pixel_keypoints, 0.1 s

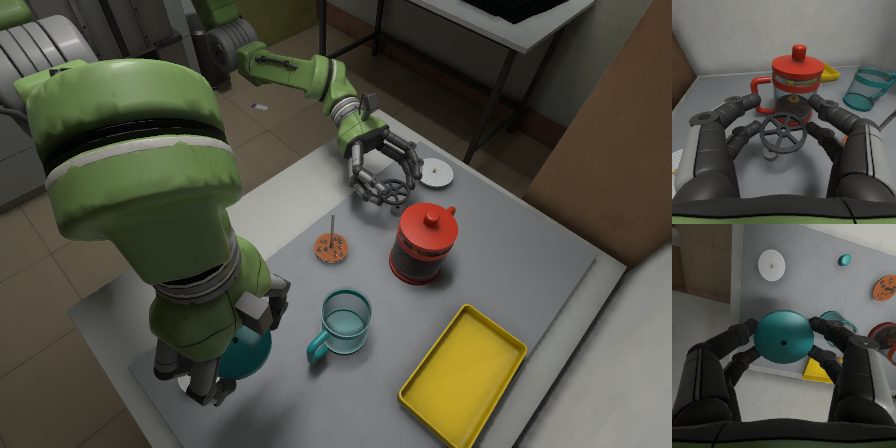R -100 117 387, -4 59 81, 49 -69 53, 55, tips 18 -35 146, 18 35 147, -18 35 146, -18 -36 146. L 104 -66 666, 50 82 -27, -85 41 -34, 52, tips 18 34 146, 18 -34 146, -18 -35 146, -18 35 146. Base. Camera 600, 4 -59 -81

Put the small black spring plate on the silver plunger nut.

R372591500380712511418637490t500507499i499488498m499488498r501513498 L525378538545465540578439543i500500500m500506500r500494499 B500500500
